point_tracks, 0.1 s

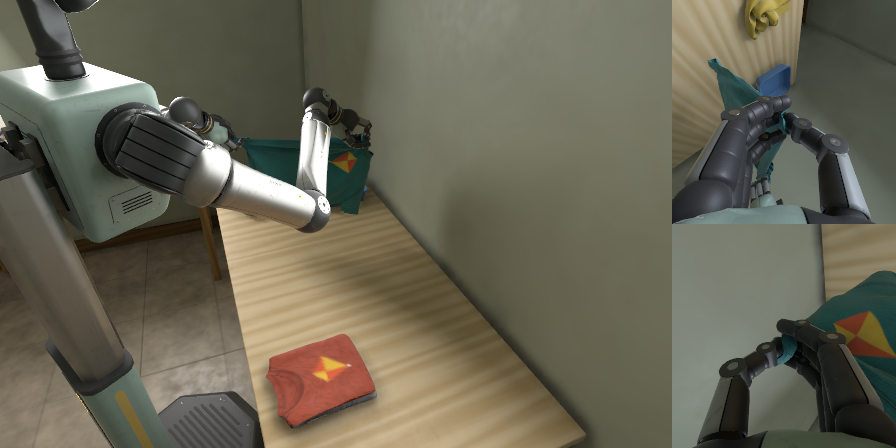R 93 -274 1237, 63 27 73, -71 59 39, 1, tips 0 -6 143, 23 1 144, 0 12 148, -23 3 144. L -322 -260 1219, 29 12 95, -17 -97 18, 0, tips 0 7 144, 23 -1 144, 0 -11 148, -23 -3 144. Base. Camera 897, 0 -82 -57
0: (341.0, 120.0, 1.150)
1: (366.4, 135.4, 1.233)
2: (361.7, 139.7, 1.241)
3: (0.000, -0.006, 0.143)
4: (0.023, 0.001, 0.144)
5: (0.000, 0.012, 0.148)
6: (-0.023, 0.003, 0.144)
10: (210.2, 127.0, 1.105)
11: (232.4, 137.6, 1.221)
12: (233.3, 143.6, 1.217)
13: (0.000, 0.007, 0.144)
14: (0.023, -0.001, 0.144)
15: (0.000, -0.011, 0.148)
16: (-0.023, -0.003, 0.144)
base: (0.000, 0.000, 0.000)

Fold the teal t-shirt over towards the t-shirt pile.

0: (341.1, 120.0, 1.150)
1: (366.5, 135.4, 1.234)
2: (361.9, 139.6, 1.241)
3: (0.000, 0.002, 0.140)
5: (0.000, 0.001, 0.144)
6: (-0.023, 0.002, 0.144)
10: (210.0, 127.0, 1.105)
11: (232.3, 137.6, 1.221)
12: (233.1, 143.6, 1.217)
13: (0.000, -0.002, 0.139)
15: (0.000, -0.001, 0.144)
16: (-0.023, -0.001, 0.143)
